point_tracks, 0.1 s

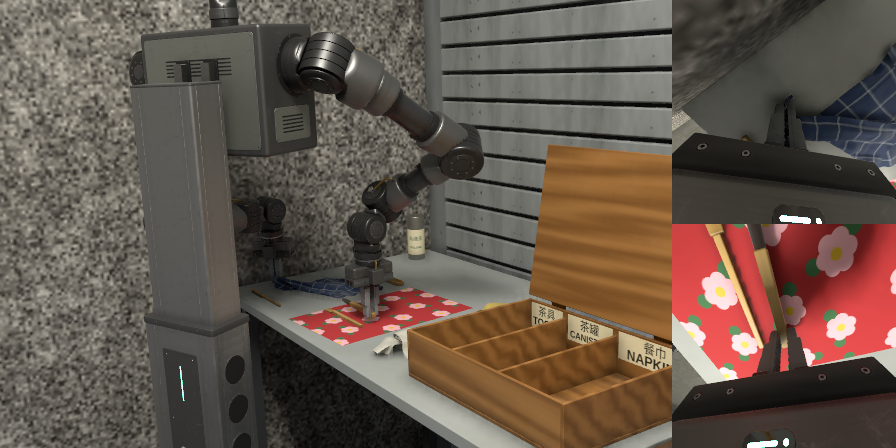R 85 212 1915, 5 98 21, 87 -15 47, 11. L -171 157 2260, 8 95 31, 96 1 -28, 3. Base. Camera 639, -6 -98 -21
0: (367.4, 262.4, 1.890)
1: (364.3, 311.0, 1.908)
2: (375.0, 308.5, 1.922)
10: (271.4, 238.3, 2.223)
11: (279.5, 277.5, 2.257)
12: (272.1, 277.3, 2.263)
base: (0.000, 0.000, 0.000)

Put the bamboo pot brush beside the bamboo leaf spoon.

0: (367.4, 262.8, 1.890)
1: (366.1, 310.9, 1.910)
2: (373.1, 309.3, 1.920)
10: (271.3, 238.3, 2.223)
11: (279.9, 277.5, 2.256)
12: (271.5, 277.3, 2.263)
